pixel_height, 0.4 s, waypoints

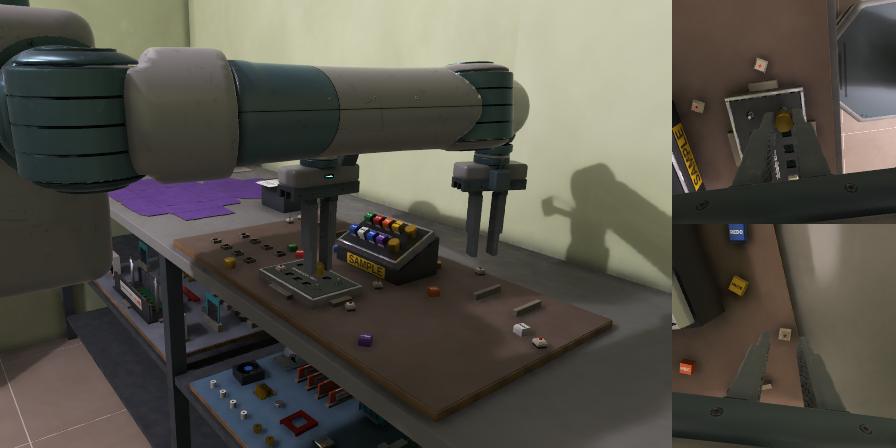R 288 329 994, 0 100 0, 96 0 27, 32. L -22 316 855, 0 100 0, -79 0 -62, 20. Base. Camera 397, 1 28 96, 100 -3 0

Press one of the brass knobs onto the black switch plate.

R480254055500499500500 L316277056500500500491 B500500500
